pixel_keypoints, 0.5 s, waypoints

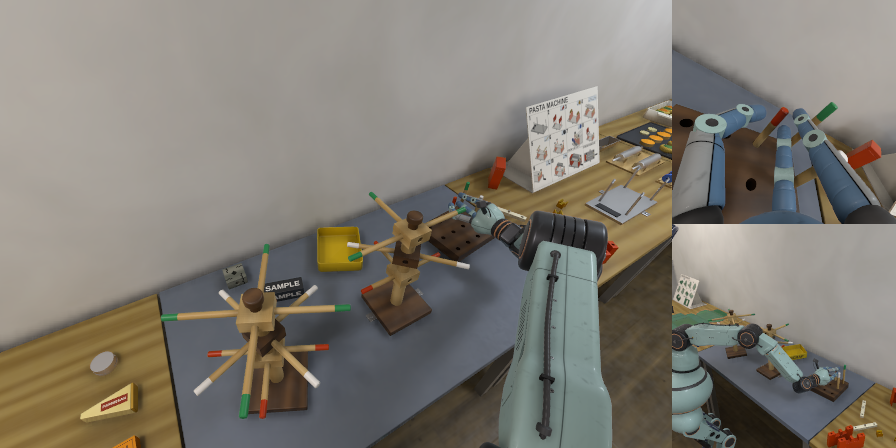R 398 -68 1005, -43 -51 75, 90 -35 27, 29, tips 0 -32 146, 14 13 156, -15 9 156. Base. Head -29 42. Camera 730, 0 -74 -67

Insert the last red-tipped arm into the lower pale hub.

R646496519612472519622465516t500501500i500500500m500500500 B500500500 E501500
